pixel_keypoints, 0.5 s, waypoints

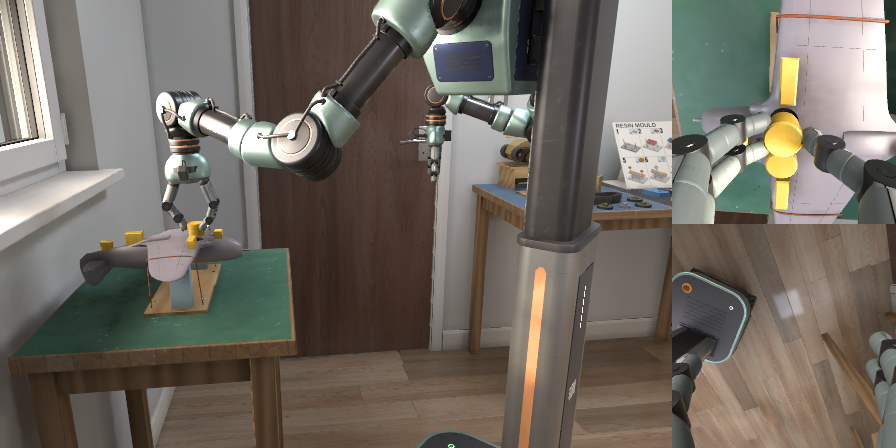R 297 -151 1523, 1 96 27, 19 -26 95, 126, tips 0 -75 145, 12 74 147, -12 75 147. L -298 -2 1054, 4 97 25, -99 7 -10, 22, tips 0 21 145, 12 -18 146, -12 -19 146. Base. Camera 428, -1 -96 -26

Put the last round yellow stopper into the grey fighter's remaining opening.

R598365500596431500596419500t500501500i500499500m500500500 L352419503352505503365503502t500488496i500508498m500509497 B500500500
